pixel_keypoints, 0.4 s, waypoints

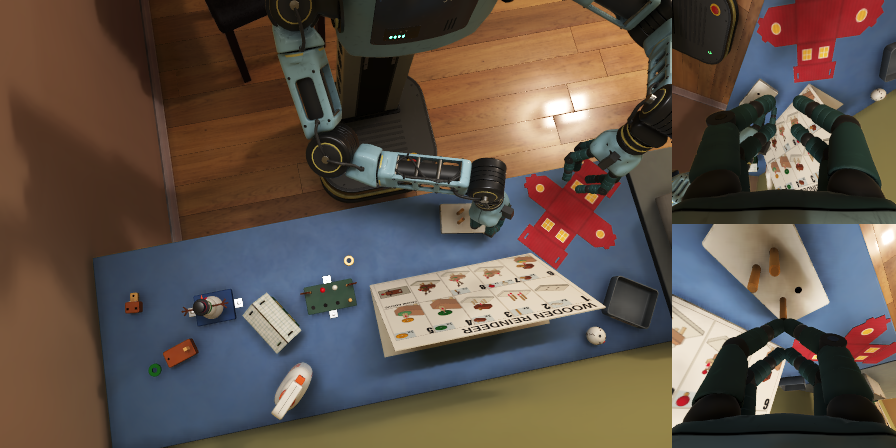R 357 -5 1078, 32 35 88, 56 -82 12, 0, tips 18 -6 131, 19 6 132, -19 7 131, -19 -5 131. L 490 -94 936, -19 37 91, 68 72 -16, 17, tips 18 17 131, 19 -16 131, -19 -17 131, -19 16 131. Base. Camera 1869, 0 -18 -98

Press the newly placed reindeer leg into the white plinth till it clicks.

R651465496649503495656487497t500489500i500511499m500510500r500488500 L786382500747437501735421500i500500500m500500500r500501500 B500500500
